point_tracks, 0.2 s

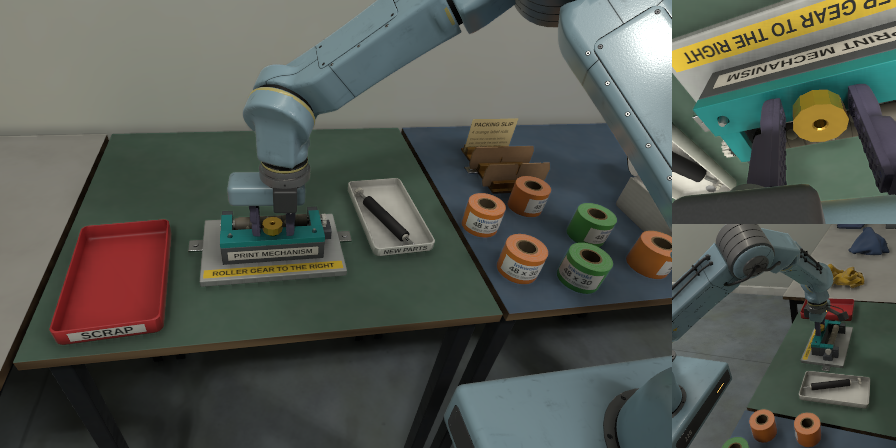R -76 4 672, -6 77 64, -99 1 -10, 38. Camera 510, 7 -77 -64
0: (283.6, 157.1, 0.595)
1: (304.2, 225.4, 0.675)
2: (265.6, 226.0, 0.669)

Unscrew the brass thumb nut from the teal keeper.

0: (281.9, 159.4, 0.587)
1: (300.8, 233.8, 0.657)
2: (265.8, 222.9, 0.671)
